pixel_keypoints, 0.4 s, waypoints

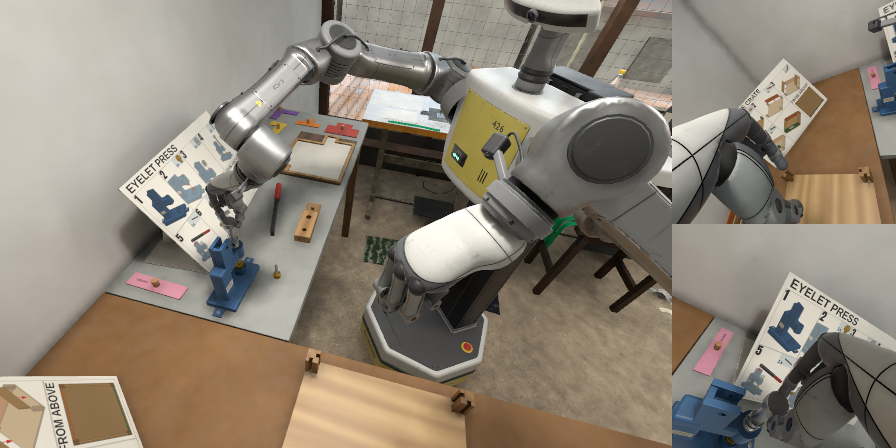R -246 -11 721, -8 72 69, -88 -38 29, 11, tips 15 32 134, 18 70 135, 7 48 68, -11 46 60. L 90 93 382, -7 72 69, 95 -17 27, 22, tips 14 -24 134, 16 -78 135, 7 -47 80, -11 -43 72. Base. Camera 712, 7 -72 -69

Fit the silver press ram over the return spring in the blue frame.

R390452545400512542394508537t503520494i503480493m500500500r500499501 L600509501588604502555617499t500500501i499500500m500500500r500500500 B500500500
